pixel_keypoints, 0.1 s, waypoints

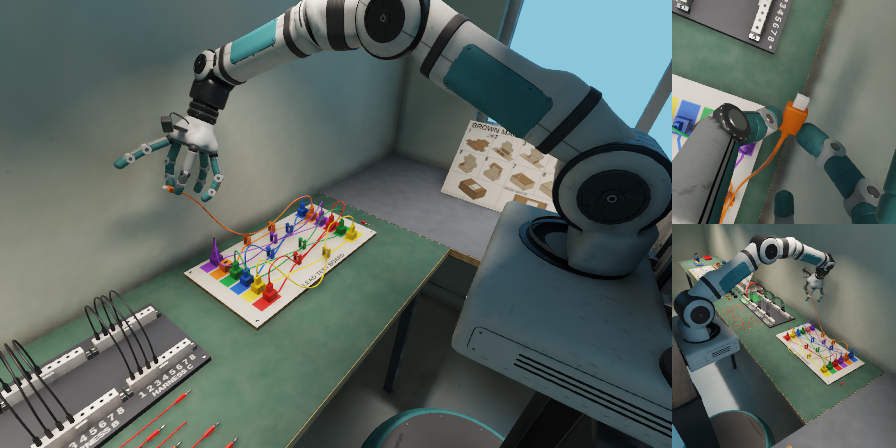R -340 -82 741, -36 92 12, -42 -28 86, 55, tips 0 -15 149, 112 -36 129, 13 10 147, -44 61 147, -54 -18 147. Base. Camera 1367, 7 -84 -54

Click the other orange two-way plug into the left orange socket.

R363376516346458525345451506t500505498i499501501m497494497r500500500l500500500 B500500500
